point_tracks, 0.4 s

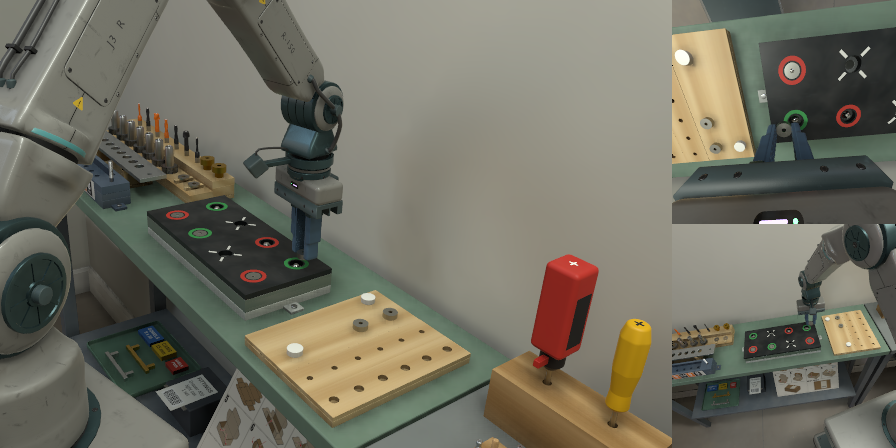R -47 36 1047, -7 91 41, -60 -37 71, 21. Base. Camera 552, 6 -91 -42
0: (307.8, 172.5, 0.998)
1: (311.6, 251.6, 1.033)
2: (296.4, 241.1, 1.062)
base: (0.000, 0.000, 0.000)

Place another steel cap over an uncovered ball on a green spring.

0: (300.2, 173.6, 1.014)
1: (302.5, 250.3, 1.052)
2: (291.0, 242.1, 1.075)
